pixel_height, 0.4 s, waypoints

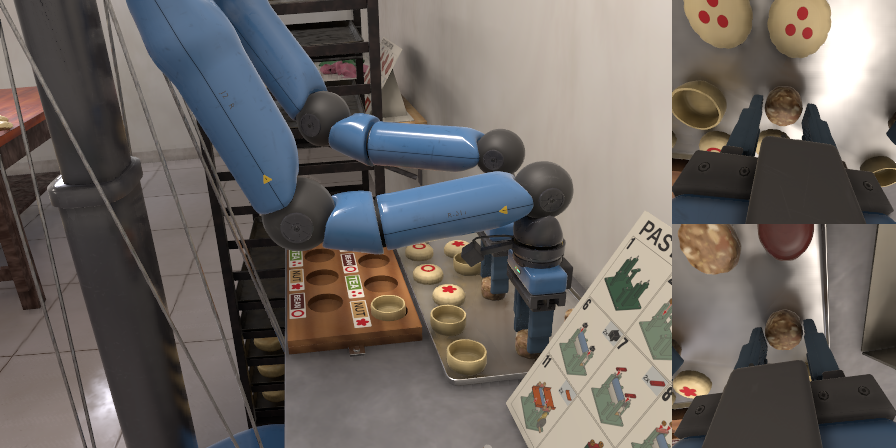R 250 506 708, 0 100 0, 6 0 -100, 44. L 237 505 872, 0 100 0, 6 0 -100, 46. Base. Camera 544, -3 40 91, 100 7 0

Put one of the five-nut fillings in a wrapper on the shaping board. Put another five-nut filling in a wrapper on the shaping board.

R530333036500500500497 L493278038499500500497 B500500500
